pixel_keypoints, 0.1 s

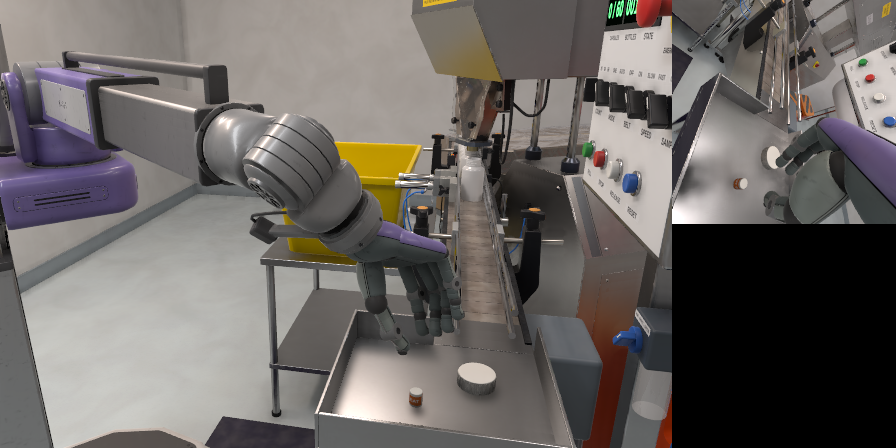R 82 115 566, 28 96 6, 67 -24 70, 30, tips 15 26 122, 21 70 123, 4 70 123, -12 71 120, -28 72 108. Camera 373, 0 -95 -31

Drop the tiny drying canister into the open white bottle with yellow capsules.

R545505503563680506588655500t500500500m500500499l500500500
